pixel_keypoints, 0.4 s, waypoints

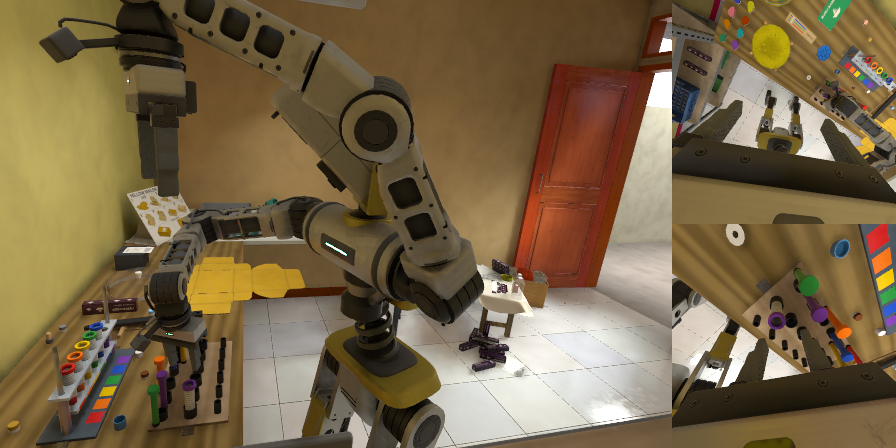R -342 311 845, -3 88 47, -97 -13 19, 46. L -216 -58 455, -7 96 27, -56 -26 79, 110. Base. Camera 693, 7 -96 -27

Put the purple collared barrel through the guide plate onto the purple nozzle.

R344680514366742513340732513 L316271501 B500500500
